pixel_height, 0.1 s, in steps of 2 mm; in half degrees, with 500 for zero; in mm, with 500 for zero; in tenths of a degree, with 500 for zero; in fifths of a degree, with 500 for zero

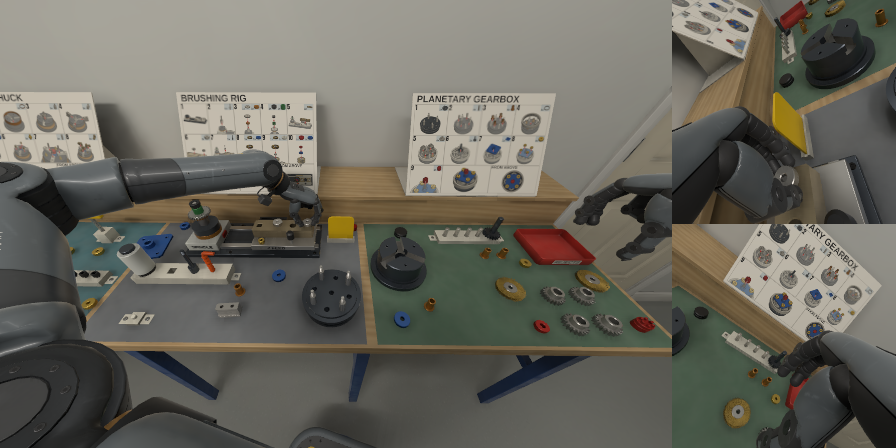R 445 257 263, 0 100 0, 9 0 100, 62, tips 17 7 124, 27 86 125, 6 86 125, -13 40 67. L -88 448 510, 0 100 1, -95 0 -32, 20, tips 18 -29 123, 25 -64 124, 6 -66 124, -13 -42 57. Base. Head 15 42. Camera 1401, 0 67 74, 100 0 0

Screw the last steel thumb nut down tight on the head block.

R605232572500500500501t500500500i500500500m500500500r500500500 L306220477500548499485t500485496i500505498m500507498r500501500 B500500500
